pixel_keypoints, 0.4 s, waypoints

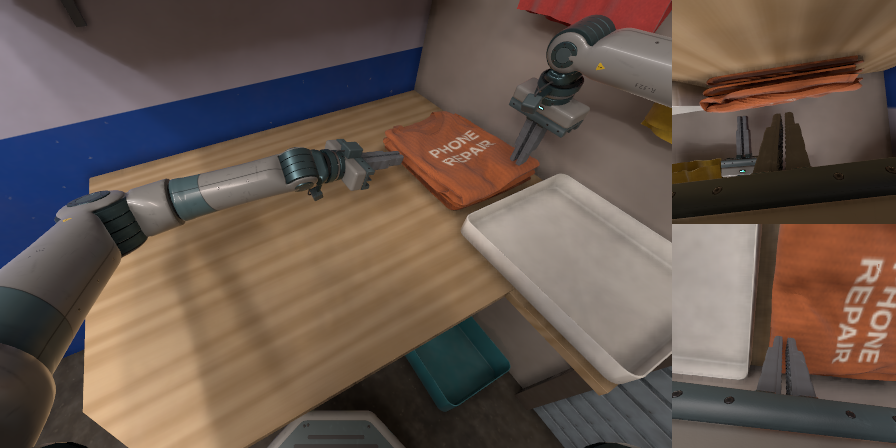R 439 -160 705, 14 52 84, -48 -71 52, 6. L 143 -158 708, 84 -20 50, -49 -67 55, 5. Base. Head 0 50. Camera 1345, 0 -64 -77

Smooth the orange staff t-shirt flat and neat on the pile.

R697354536684416530674403534 L518408500554395503562406497 B500500500
